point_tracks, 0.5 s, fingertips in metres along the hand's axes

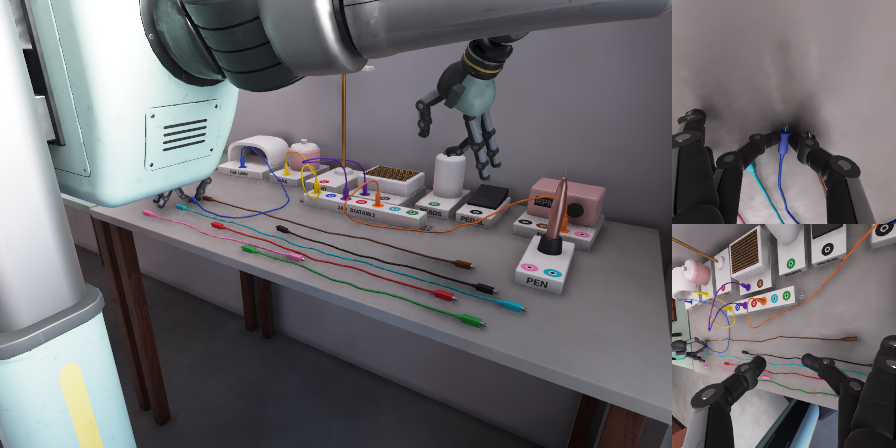R 183 -151 761, -21 58 79, 75 62 -25, 40, tips 0 -30 145, 23 102 129, 0 28 147, -23 103 129. L -392 -77 1172, 0 92 39, 81 -23 53, 7, tips 0 14 145, 23 -90 139, 0 -11 146, -23 -90 139. Base. Camera 1180, -1 -92 -39
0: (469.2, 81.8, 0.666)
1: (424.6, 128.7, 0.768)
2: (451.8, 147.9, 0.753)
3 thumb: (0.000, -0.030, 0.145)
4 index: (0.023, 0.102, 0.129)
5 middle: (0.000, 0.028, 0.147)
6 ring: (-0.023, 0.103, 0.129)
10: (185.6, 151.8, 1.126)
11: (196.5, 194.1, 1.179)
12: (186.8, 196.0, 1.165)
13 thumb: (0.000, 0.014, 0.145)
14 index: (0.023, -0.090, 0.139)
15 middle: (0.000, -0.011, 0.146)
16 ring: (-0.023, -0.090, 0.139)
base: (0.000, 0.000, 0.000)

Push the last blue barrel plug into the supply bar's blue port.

0: (433.8, 72.3, 0.687)
1: (395.2, 119.6, 0.789)
2: (421.4, 137.6, 0.775)
3 thumb: (0.000, -0.031, 0.145)
4 index: (0.023, 0.102, 0.130)
6 ring: (-0.023, 0.103, 0.128)
10: (184.8, 131.6, 1.100)
11: (197.9, 176.3, 1.145)
12: (190.5, 177.8, 1.135)
13 thumb: (0.000, 0.005, 0.142)
14 index: (0.023, -0.079, 0.145)
15 middle: (0.000, 0.001, 0.141)
16 ring: (-0.023, -0.089, 0.140)
